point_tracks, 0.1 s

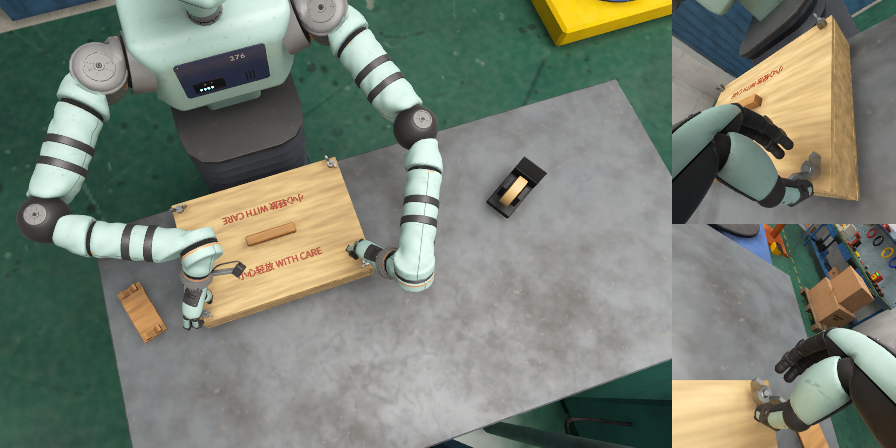R -290 192 1115, 0 31 95, -39 87 -29, 36, tips 13 15 105, 18 63 105, 3 64 105. L 71 79 1154, -2 31 95, 85 51 -15, 35, tips 13 -16 105, 17 -63 105, 3 -63 106. Base. Camera 2091, 1 -31 -95
0: (188.3, 300.8, 1.001)
1: (208.9, 298.5, 1.123)
2: (197.2, 321.9, 1.107)
3: (0.013, 0.015, 0.105)
4: (0.018, 0.063, 0.105)
5: (0.003, 0.064, 0.105)
10: (370.5, 243.1, 1.040)
11: (376.5, 263.9, 1.150)
12: (355.8, 251.3, 1.158)
13: (0.013, -0.016, 0.105)
14: (0.017, -0.063, 0.105)
15: (0.003, -0.063, 0.106)
base: (0.000, 0.000, 0.000)

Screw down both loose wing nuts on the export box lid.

0: (187.8, 300.2, 1.001)
1: (207.7, 297.6, 1.123)
2: (198.7, 322.2, 1.106)
3: (0.012, 0.015, 0.105)
4: (0.018, 0.064, 0.105)
10: (371.8, 242.6, 1.039)
11: (378.2, 262.3, 1.150)
12: (355.6, 252.8, 1.156)
13: (0.013, -0.015, 0.105)
14: (0.017, -0.064, 0.105)
15: (0.003, -0.064, 0.106)
